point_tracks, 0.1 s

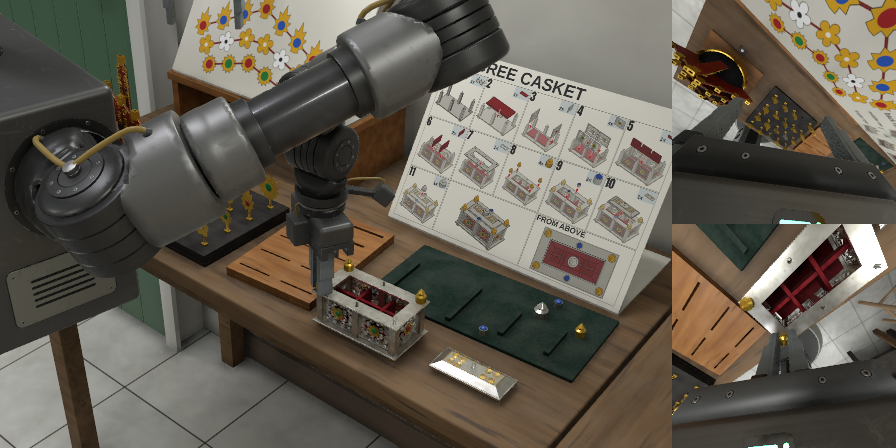R -20 80 1233, -1 85 52, 39 48 -78, 13. L -224 -351 1525, 0 85 52, 98 10 -17, 110. Base. Camera 788, 1 -85 -52
0: (320.5, 206.2, 1.170)
1: (316.1, 274.7, 1.246)
2: (325.0, 287.3, 1.221)
10: (198.5, -53.5, 1.462)
11: (240.5, 20.2, 1.514)
12: (167.8, 15.2, 1.536)
base: (0.000, 0.000, 0.000)

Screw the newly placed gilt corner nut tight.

0: (321.2, 206.7, 1.170)
1: (321.9, 277.1, 1.241)
2: (320.6, 285.7, 1.224)
10: (198.4, -53.4, 1.463)
11: (240.4, 20.3, 1.514)
12: (167.7, 15.3, 1.536)
